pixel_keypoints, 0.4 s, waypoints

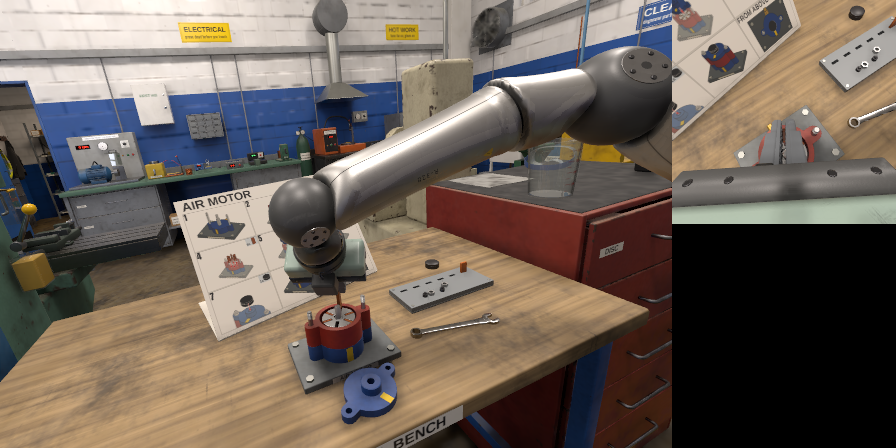R 3 105 525, 17 53 83, 98 -5 -16, 4. Base. Camera 377, -11 -95 -29

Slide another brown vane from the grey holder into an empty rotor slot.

R487553506496598504506598506
